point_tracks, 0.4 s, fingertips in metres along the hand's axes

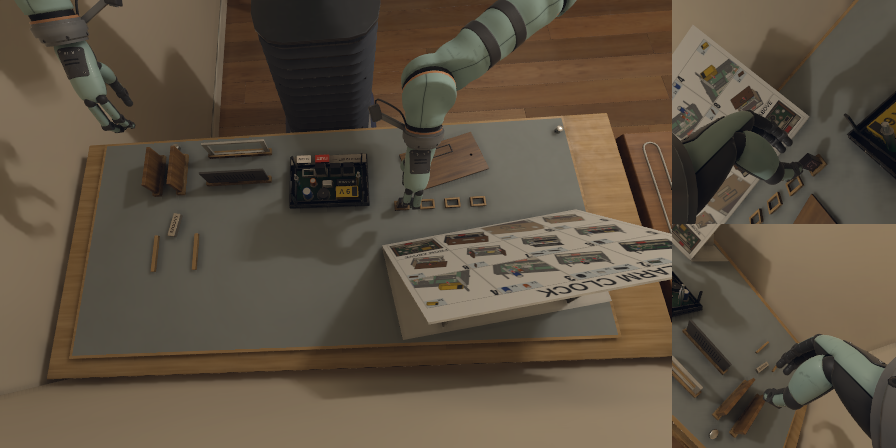R -358 -191 542, 5 26 96, 14 95 -27, 32, tips 13 17 105, 18 61 106, 3 62 105. L 138 -65 622, 5 26 97, -4 -96 26, 24, tips 12 -21 104, 18 -58 105, 4 -58 105. Base. Camera 682, -5 -26 -96
0: (64.0, 57.7, 0.427)
1: (126.0, 98.4, 0.549)
2: (124.8, 124.5, 0.535)
3 thumb: (0.013, 0.017, 0.105)
4 index: (0.018, 0.061, 0.106)
5 middle: (0.003, 0.062, 0.105)
10: (418.0, 163.0, 0.506)
11: (404.5, 179.4, 0.628)
12: (406.8, 200.6, 0.616)
13 thumb: (0.012, -0.021, 0.104)
14 index: (0.018, -0.058, 0.105)
15 middle: (0.004, -0.058, 0.105)
base: (0.000, 0.000, 0.000)

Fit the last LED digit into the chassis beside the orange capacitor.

0: (64.2, 57.4, 0.427)
1: (126.1, 98.2, 0.549)
2: (124.9, 124.3, 0.535)
3 thumb: (0.013, 0.017, 0.104)
5 middle: (0.003, 0.061, 0.105)
10: (416.6, 167.0, 0.521)
11: (403.7, 182.5, 0.642)
12: (405.9, 203.2, 0.631)
13 thumb: (0.013, -0.021, 0.104)
